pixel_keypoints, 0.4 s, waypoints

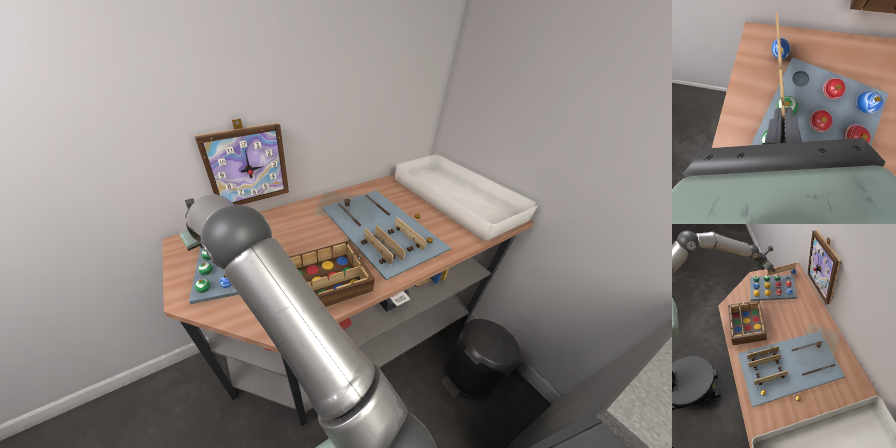R -446 67 880, -40 37 84, 73 -42 54, 3. Camera 704, 0 -78 -62

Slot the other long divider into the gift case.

R423500503409525484411522481
